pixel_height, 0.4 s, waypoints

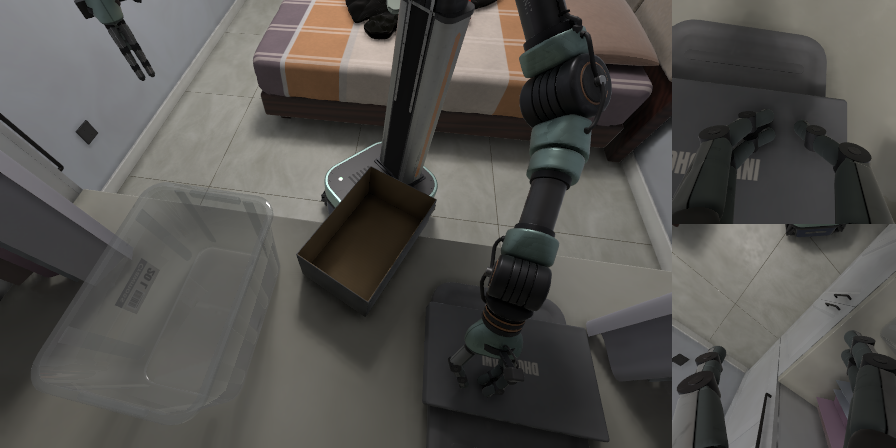R -502 418 729, 0 100 0, 57 0 -82, 126, tips 0 -75 146, 12 74 147, -12 74 147. L 240 650 37, -10 84 -53, -99 -4 12, 21, tips 0 20 145, 12 -19 147, -12 -17 146. Camera 731, -3 86 51, 100 3 0

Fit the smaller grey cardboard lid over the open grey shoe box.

R135056314500500500500 L470356076501500500503t500499500i500500500m500494502
